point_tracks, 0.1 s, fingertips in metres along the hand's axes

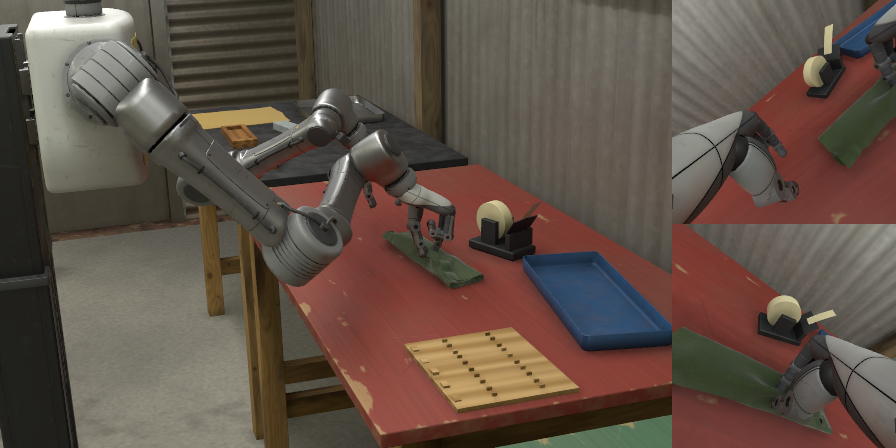R 190 50 1922, 4 95 30, 99 -8 15, 1, tips 16 34 135, 19 54 134, 7 47 74, -11 44 65. L 109 -51 2125, 4 95 31, -98 9 -16, 24, tips 14 -22 134, 16 -79 135, 7 -47 80, -11 -44 71. Base. Camera 680, -4 -95 -31
0: (430.6, 189.9, 1.886)
1: (425.9, 248.8, 1.921)
2: (436.1, 247.9, 1.924)
3 thumb: (0.016, 0.034, 0.135)
4 index: (0.019, 0.054, 0.134)
5 middle: (0.007, 0.047, 0.074)
6 ring: (-0.011, 0.044, 0.065)
10: (383.5, 146.0, 2.088)
11: (374.9, 200.5, 2.121)
12: (394.6, 198.7, 2.129)
13 thumb: (0.014, -0.022, 0.134)
14 index: (0.016, -0.079, 0.135)
15 middle: (0.007, -0.047, 0.080)
16 ring: (-0.011, -0.044, 0.071)
base: (0.000, 0.000, 0.000)

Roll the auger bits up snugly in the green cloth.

0: (438.7, 187.8, 1.887)
1: (434.2, 246.7, 1.922)
2: (444.0, 245.8, 1.925)
3 thumb: (0.018, 0.049, 0.131)
4 index: (0.020, 0.046, 0.131)
5 middle: (0.007, 0.047, 0.071)
6 ring: (-0.011, 0.045, 0.063)
10: (383.8, 146.1, 2.088)
11: (375.2, 200.5, 2.121)
12: (394.7, 198.7, 2.129)
16 ring: (-0.011, -0.043, 0.071)
